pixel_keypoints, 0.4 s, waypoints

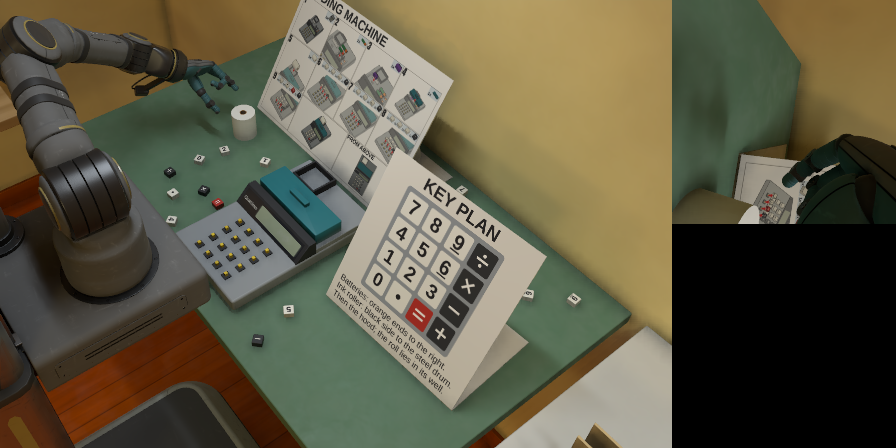R -230 -262 1589, 64 68 35, 40 -68 61, 44, tips 13 0 105, 13 79 105, 5 36 62. Base. Camera 1101, 1 -66 -75

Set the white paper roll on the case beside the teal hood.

R344246505378323506392298503t500499500i500500500m500500500 B500500500
